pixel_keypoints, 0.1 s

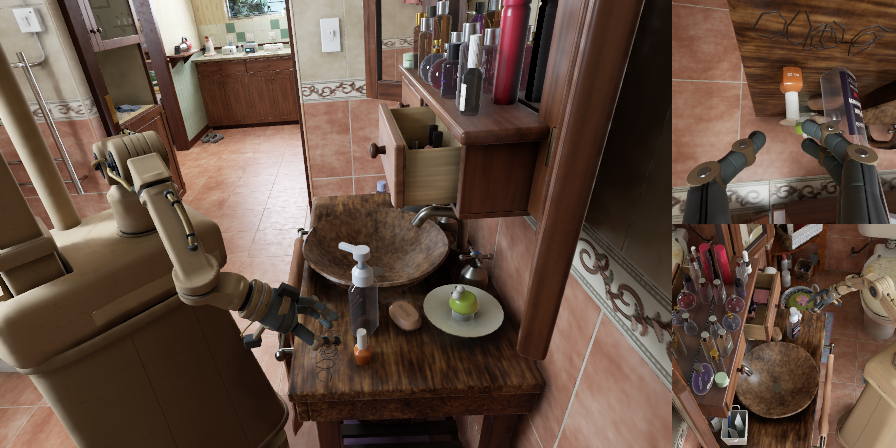R -7 172 643, 82 42 40, -17 -48 86, 30, tips 0 -23 122, 10 22 123, -10 22 123. Camera 564, -7 -87 -49

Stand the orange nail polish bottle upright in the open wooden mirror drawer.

R435620509502673505496637510t500500500i500501500m500501500
